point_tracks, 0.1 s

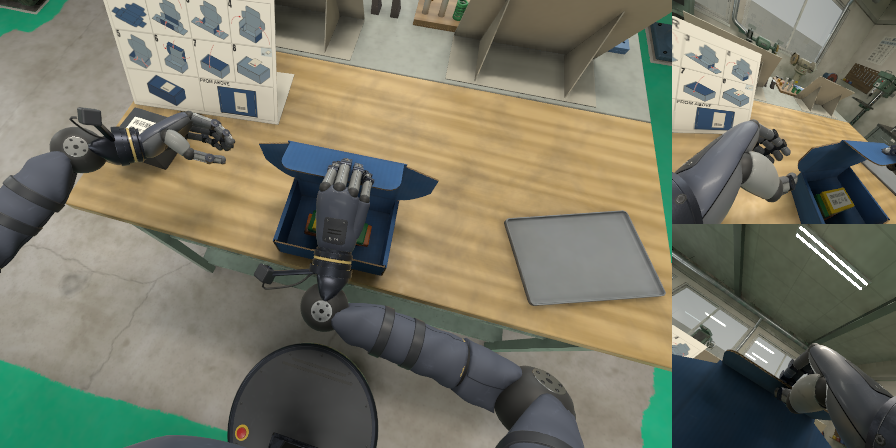R 7 -89 518, 17 -74 64, 5 -65 -76, 0, tips 15 41 124, 19 53 124, 4 53 125, -13 53 122, -27 56 109. L -217 -144 596, 86 38 34, -25 90 -37, 26, tips 15 -26 124, 21 -67 125, 4 -67 125, -13 -68 121, -27 -70 109. Base. Camera 1527, -1 -39 -92
0: (325.0, 223.1, 0.440)
1: (338.7, 174.4, 0.525)
2: (339.4, 165.1, 0.510)
3: (0.015, 0.041, 0.124)
4: (0.019, 0.053, 0.124)
5: (0.004, 0.053, 0.125)
6: (-0.013, 0.053, 0.122)
7: (-0.027, 0.056, 0.109)
10: (156.5, 117.8, 0.555)
11: (217.7, 158.2, 0.587)
12: (226.8, 138.9, 0.604)
13: (0.015, -0.026, 0.124)
14: (0.021, -0.067, 0.125)
15: (0.004, -0.067, 0.125)
16: (-0.013, -0.068, 0.121)
17: (-0.027, -0.070, 0.109)
base: (0.000, 0.000, 0.000)

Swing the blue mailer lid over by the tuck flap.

0: (326.0, 231.0, 0.466)
1: (339.1, 178.0, 0.542)
2: (339.7, 169.9, 0.525)
3: (0.018, 0.065, 0.113)
4: (0.020, 0.041, 0.120)
5: (0.005, 0.042, 0.120)
6: (-0.012, 0.046, 0.119)
7: (-0.027, 0.057, 0.109)
10: (157.0, 117.5, 0.556)
11: (218.2, 157.9, 0.588)
12: (227.2, 138.7, 0.605)
16: (-0.013, -0.067, 0.121)
17: (-0.028, -0.069, 0.109)
